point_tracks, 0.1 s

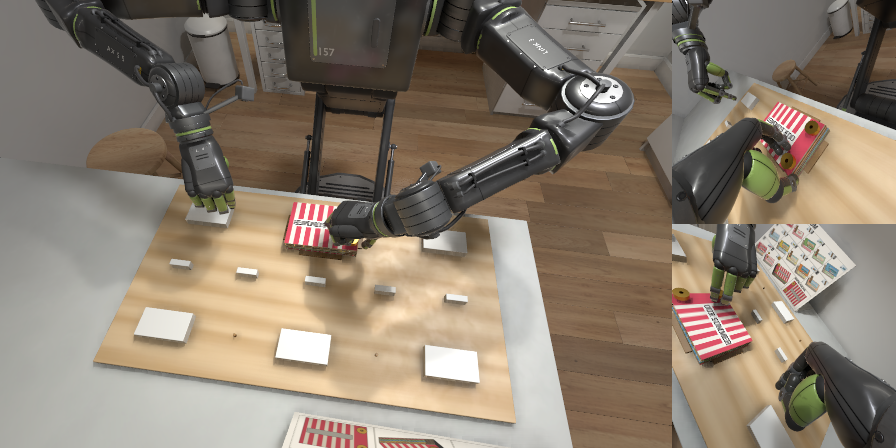R -207 -40 655, -1 54 84, 36 79 -50, 0, tips 21 44 80, 17 48 125, 6 43 74, -10 41 66, -22 39 60. L 35 28 669, -1 54 84, 87 43 -26, 36, tips 16 -21 124, 24 -71 125, 6 -73 125, -10 -40 60, -22 -39 55. Base. Camera 636, 2 -54 -84
0: (210.7, 159.8, 0.554)
1: (228.1, 198.8, 0.660)
2: (230.2, 206.6, 0.650)
3: (0.021, 0.044, 0.080)
4: (0.017, 0.048, 0.125)
5: (0.006, 0.043, 0.074)
6: (-0.010, 0.041, 0.066)
7: (-0.022, 0.039, 0.060)
10: (356.7, 201.2, 0.568)
11: (365.0, 243.3, 0.662)
12: (340.4, 231.1, 0.676)
13: (0.016, -0.021, 0.124)
14: (0.024, -0.071, 0.125)
15: (0.006, -0.073, 0.125)
16: (-0.010, -0.040, 0.060)
17: (-0.022, -0.039, 0.055)
base: (0.000, 0.000, 0.000)

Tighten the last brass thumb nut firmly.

0: (210.7, 159.9, 0.554)
1: (228.1, 198.9, 0.660)
2: (230.1, 206.6, 0.650)
4: (0.017, 0.048, 0.124)
6: (-0.010, 0.041, 0.067)
10: (357.0, 201.1, 0.568)
11: (366.5, 239.0, 0.667)
12: (338.3, 235.0, 0.671)
13: (0.015, -0.021, 0.125)
14: (0.024, -0.072, 0.125)
15: (0.006, -0.072, 0.125)
16: (-0.010, -0.040, 0.062)
17: (-0.021, -0.039, 0.057)
